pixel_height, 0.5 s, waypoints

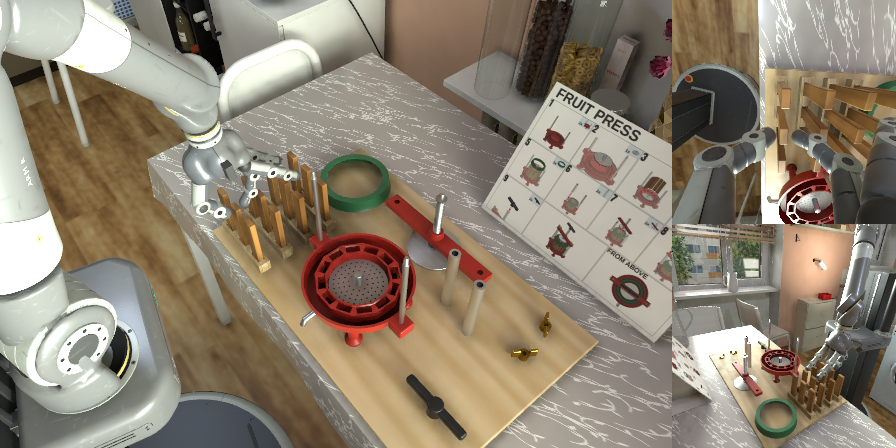R -233 748 698, 7 100 5, 79 -9 60, 20, tips 0 -23 175, 30 121 160, 0 20 178, -30 124 157. Camera 899, -4 76 65, 100 5 0

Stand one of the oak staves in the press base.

R234206141500500500488t500506501i500504497m500493501r500500500
